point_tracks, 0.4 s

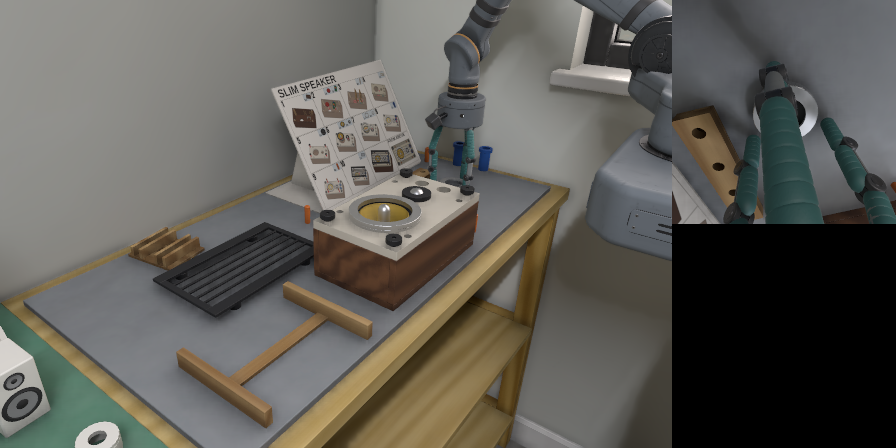R 275 -102 1257, 1 89 46, 99 6 -14, 79. Base. Camera 524, 0 -89 -47
0: (457.7, 129.7, 1.202)
1: (431.4, 178.4, 1.263)
2: (474.7, 180.5, 1.250)
base: (0.000, 0.000, 0.000)

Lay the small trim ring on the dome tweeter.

0: (457.8, 130.7, 1.202)
1: (436.5, 179.5, 1.263)
2: (469.4, 181.2, 1.252)
